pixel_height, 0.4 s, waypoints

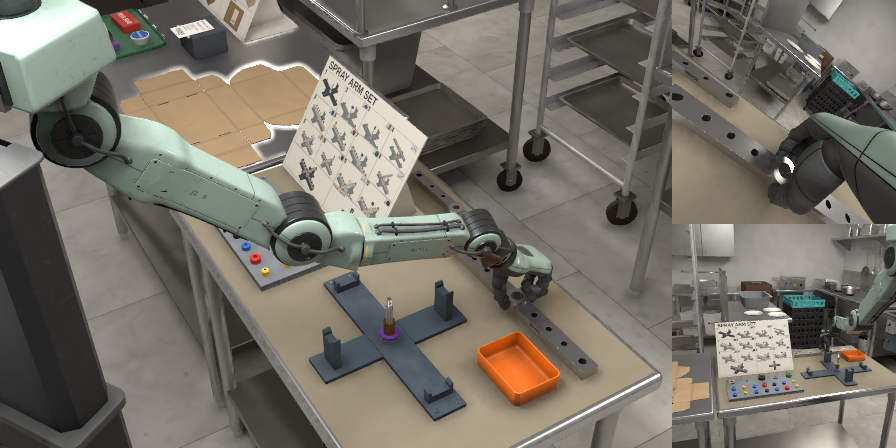R 311 1239 1308, 0 100 0, 88 0 47, 35, tips 20 27 148, 31 81 150, 8 81 149, -13 48 76. Base. Camera 1265, -3 62 78, 100 4 0

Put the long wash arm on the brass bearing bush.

R512279077500500499484t503533490i498482495m499483494r500501495 B500500500
